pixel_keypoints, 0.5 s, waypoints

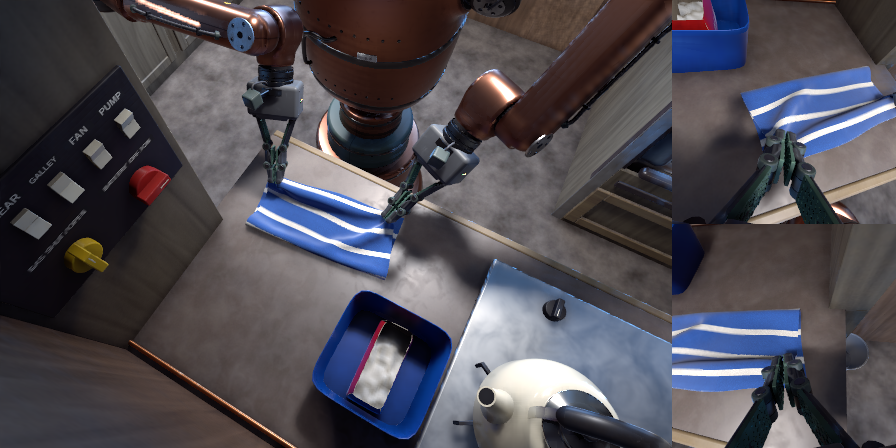R -123 -104 821, -8 85 52, -99 -13 6, 2. L 111 -23 782, -52 64 56, -57 -75 34, 1. Camera 758, 0 -41 -91

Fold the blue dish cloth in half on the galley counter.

R443342533450427530437425531 L596417539555477534560485537
